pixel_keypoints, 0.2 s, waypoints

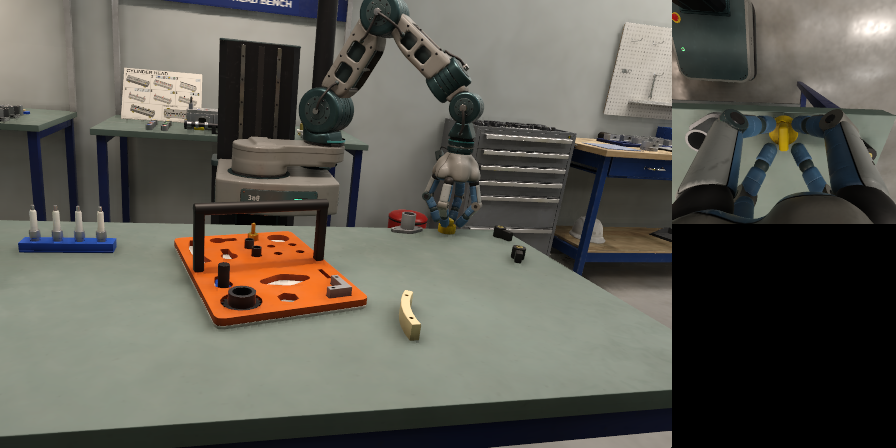R 273 -15 1213, -9 95 29, 86 22 -46, 36, tips 0 -28 157, 27 0 158, 0 27 157, -27 0 157. Base. Camera 347, 9 -95 -29

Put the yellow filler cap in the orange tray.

R619417500601486499621492501t500502500i498500500m500498500r502500500 B500500500
